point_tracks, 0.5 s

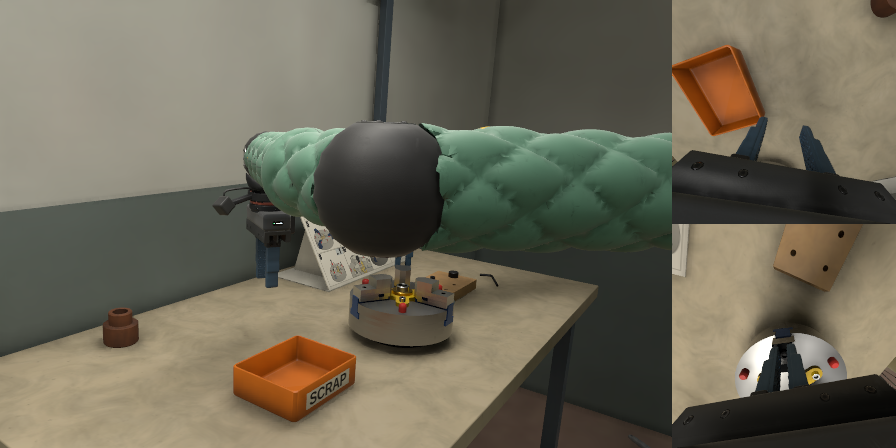R 144 85 1205, -4 98 21, 100 4 -2, 11. L -122 91 982, -4 98 21, -41 -21 89, 46. Base. Camera 451, 5 -98 -21
0: (405.4, 207.9, 1.180)
1: (394.7, 262.1, 1.205)
2: (408.8, 262.7, 1.205)
10: (267.0, 207.9, 0.957)
11: (260.4, 269.5, 1.012)
12: (271.5, 280.4, 0.953)
base: (0.000, 0.000, 0.000)

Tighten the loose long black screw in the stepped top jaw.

0: (407.6, 208.3, 1.178)
1: (400.7, 261.7, 1.211)
2: (406.0, 264.3, 1.193)
10: (267.1, 207.9, 0.957)
11: (260.5, 269.5, 1.012)
12: (271.5, 280.4, 0.953)
